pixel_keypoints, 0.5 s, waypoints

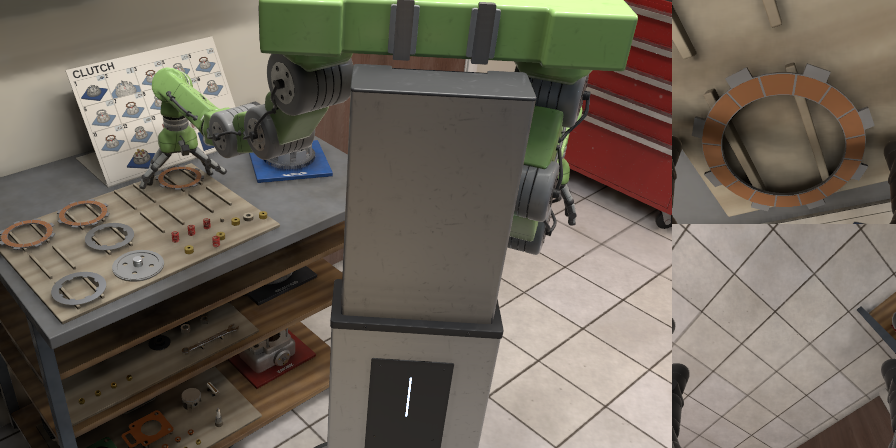R 454 -23 1671, -3 83 55, -100 -6 3, 126, tips 18 -74 147, 18 74 147, -18 74 147, -18 -74 147. L -389 -112 1870, -3 83 55, -93 19 -33, 126, tips 18 98 131, 18 -104 128, -18 -77 146, -18 77 145. Base. Camera 976, 3 -83 -55

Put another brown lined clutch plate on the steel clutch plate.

R709414500731486500667481500 L343368501319442497374422504t500500500i500499498m500501501r500499500 B500500500
